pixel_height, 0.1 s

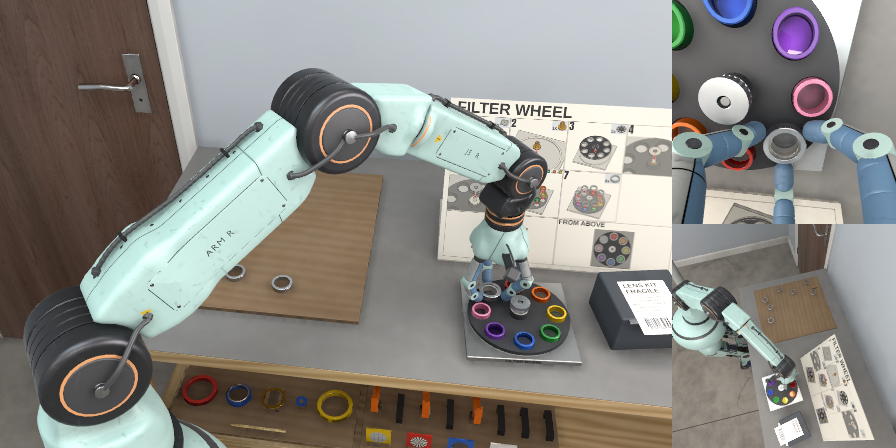R 249 794 797, 0 100 0, -87 0 50, 38, tips 0 -27 146, 24 14 146, -24 14 146. Base. Camera 829, -1 63 78, 100 2 0

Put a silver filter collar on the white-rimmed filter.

R490287035500500500504t500499500i502501500m499501500 B500500500
